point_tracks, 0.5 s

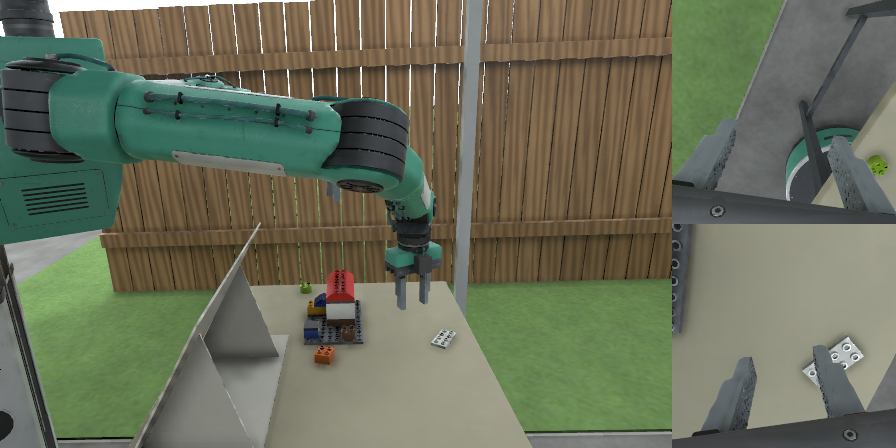R 164 163 953, 4 96 29, 91 -15 39, 45. L -8 -89 1367, 3 96 28, 23 27 -93, 73. Base. Camera 521, -4 -96 -29
0: (412.4, 246.5, 0.918)
1: (398.7, 302.7, 0.940)
2: (424.4, 296.0, 0.965)
10: (330.9, 154.6, 1.333)
11: (335.8, 197.1, 1.324)
12: (328.9, 190.8, 1.410)
base: (0.000, 0.000, 0.000)

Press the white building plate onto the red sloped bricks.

0: (436.2, 256.3, 0.905)
1: (419.2, 307.9, 0.949)
2: (450.9, 311.2, 0.930)
10: (330.9, 154.6, 1.333)
11: (335.8, 197.1, 1.323)
12: (328.9, 190.8, 1.410)
